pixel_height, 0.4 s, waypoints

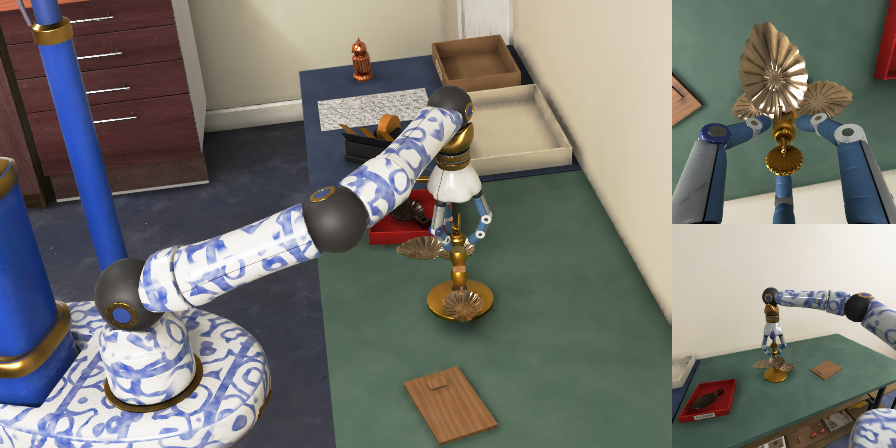R 108 1014 1533, 0 100 0, 68 -1 73, 36, tips 0 -26 147, 22 13 146, -23 13 147. Base. Camera 1159, -6 53 84, 99 10 0

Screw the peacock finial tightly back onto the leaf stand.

R456235145500500500488t500507500i495497500m507496500 B500500500
